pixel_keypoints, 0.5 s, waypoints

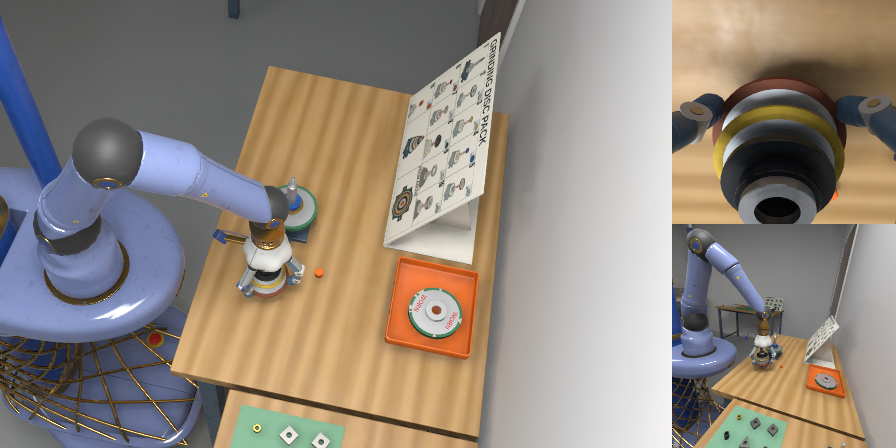R -136 100 1503, -8 51 86, 65 -62 43, 81, tips 0 -52 147, 41 22 146, -41 23 146. Base. Camera 1402, 8 -51 -86

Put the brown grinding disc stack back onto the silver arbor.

R434469432418541438449498436t500514498i479489495m522489495 B500500500
